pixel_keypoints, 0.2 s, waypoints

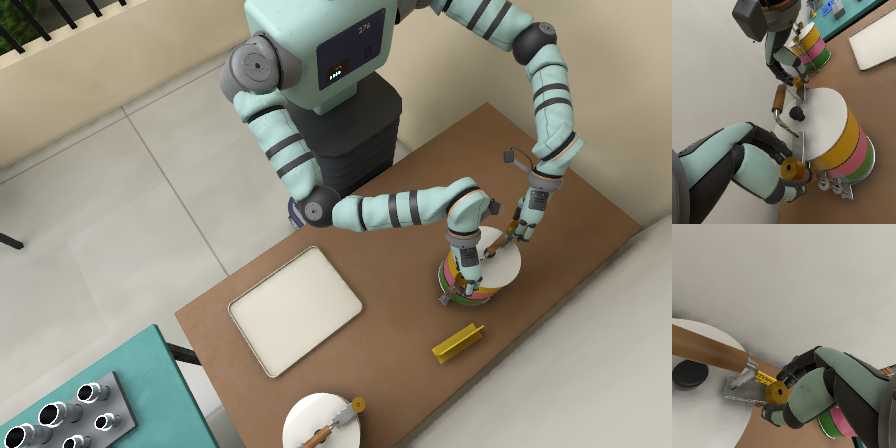R 278 117 828, 5 43 90, 17 89 -43, 33, tips 13 17 105, 18 62 106, 3 62 106. L 416 4 871, 5 42 90, 21 -89 41, 33, tips 13 -17 105, 18 -62 106, 4 -62 105. Base. Camera 1020, -6 -42 -90

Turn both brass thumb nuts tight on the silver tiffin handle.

R641550500614564499636592501t500500500m500500500 L700464500672488498683514501t500500500i500501500m500501500 B500500500
